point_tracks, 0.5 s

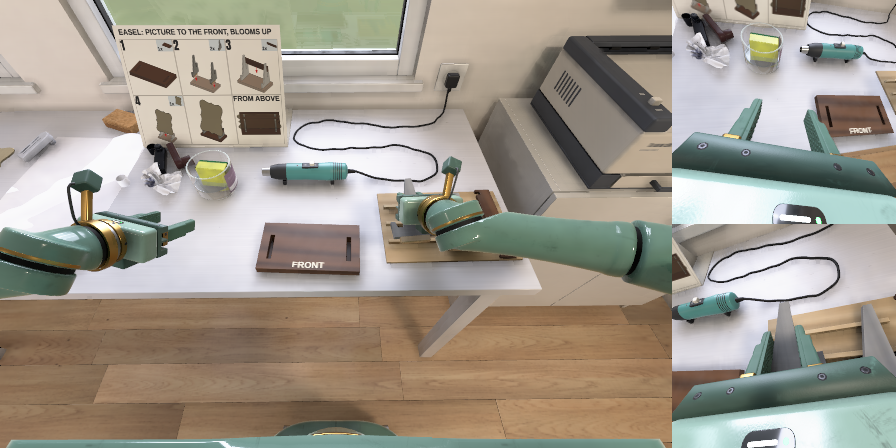R 161 -57 654, -12 -29 95, 99 -5 11, 31. L -296 -4 538, 20 -22 95, 97 21 -15, 60. Base. Head 0 54. Camera 583, 0 -59 -81
0: (432.8, 210.9, 0.541)
1: (397.7, 197.2, 0.652)
2: (420.2, 196.3, 0.657)
10: (108.1, 239.5, 0.423)
11: (189.6, 225.7, 0.532)
12: (150.3, 216.3, 0.544)
base: (0.000, 0.000, 0.000)
head: (-0.001, 0.944)

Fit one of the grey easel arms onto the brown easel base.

0: (426.0, 227.7, 0.510)
1: (378.9, 201.1, 0.598)
2: (396.2, 198.9, 0.613)
10: (131.2, 202.2, 0.395)
11: (218.6, 206.3, 0.494)
12: (186.7, 201.7, 0.519)
head: (-0.003, 0.942)
